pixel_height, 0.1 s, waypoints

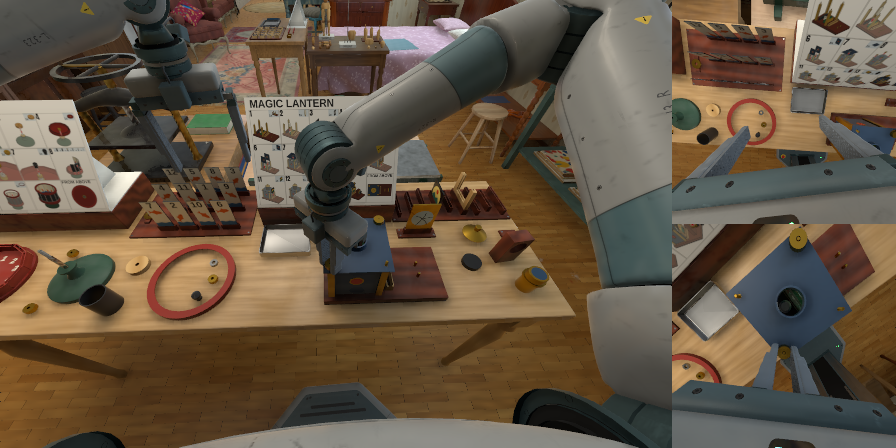R -11 441 268, 0 100 -1, 71 -1 -71, 22. L -258 300 432, 0 100 0, 97 -1 25, 128. Base. Camera 608, 0 76 65, 100 0 0

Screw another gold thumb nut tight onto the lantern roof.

R329261167501500500512 L212158309500500500500 B500500500
